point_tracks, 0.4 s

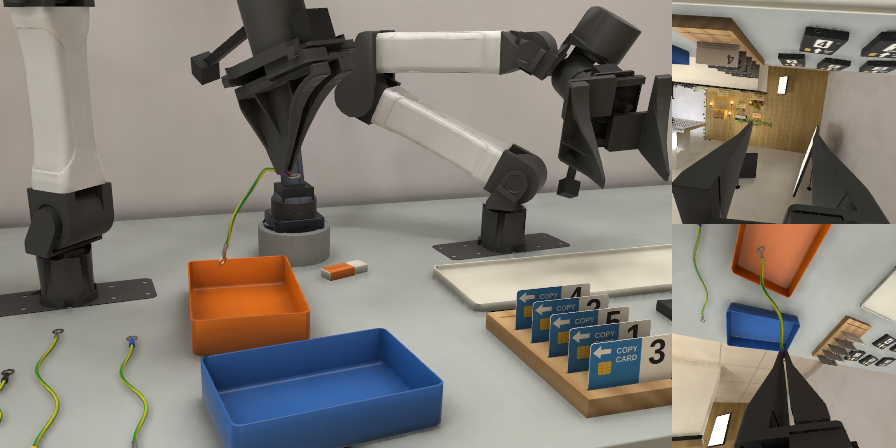R -51 -59 684, 28 96 8, 64 -25 73, 4. L 346 -57 859, 13 56 -82, 99 -11 9, 75. Camera 336, 1 -96 -28
0: (242.9, 34.4, 0.675)
1: (271.4, 162.3, 0.675)
2: (289.4, 157.5, 0.693)
10: (587.9, 127.9, 0.958)
11: (668.8, 170.2, 0.864)
12: (591.5, 178.3, 0.855)

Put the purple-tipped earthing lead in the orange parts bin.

0: (216.0, 35.0, 0.741)
1: (237.0, 152.3, 0.742)
2: (253.5, 149.0, 0.754)
